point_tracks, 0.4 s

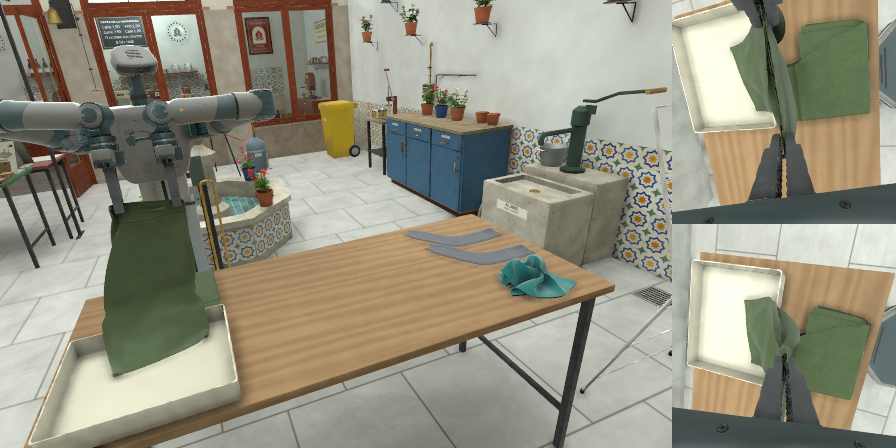R -618 -43 1118, 15 97 19, -34 -13 93, 6. L -473 -64 1166, 14 97 19, -33 -13 93, 6. Base. Camera 728, -7 -92 -39
0: (108.0, 166.0, 1.096)
1: (117.9, 208.4, 1.106)
2: (119.5, 207.6, 1.130)
10: (167.2, 161.2, 1.144)
11: (176.4, 201.2, 1.178)
12: (176.0, 201.9, 1.154)
base: (0.000, 0.000, 0.000)

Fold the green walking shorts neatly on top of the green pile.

0: (110.1, 167.2, 1.129)
1: (120.6, 208.0, 1.151)
2: (121.6, 206.8, 1.170)
10: (167.9, 162.7, 1.177)
11: (177.1, 200.8, 1.221)
12: (176.8, 202.2, 1.197)
